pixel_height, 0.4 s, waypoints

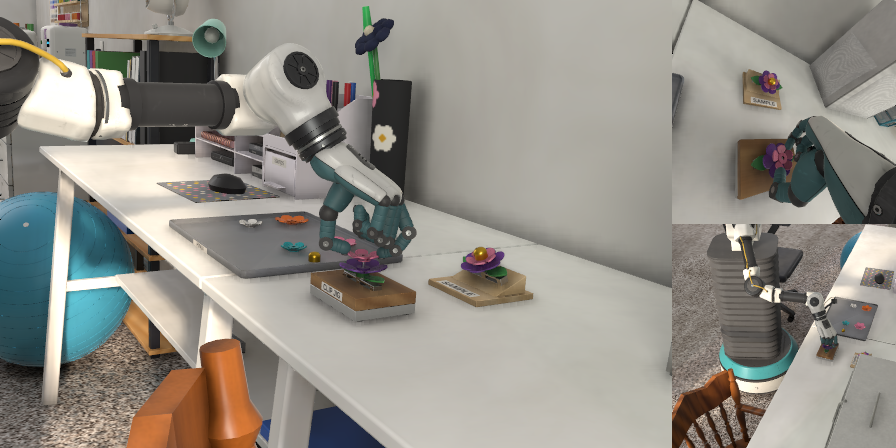R 43 236 882, -4 100 -4, 99 4 -11, 17, tips 17 24 107, 17 69 108, 6 44 67, -10 41 60, -21 40 54. Base. Camera 291, 1 22 98, 100 -5 0

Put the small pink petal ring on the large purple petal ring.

R362266047500500500485t500502499i501495498m500500501r500500500l500500500 B500500500
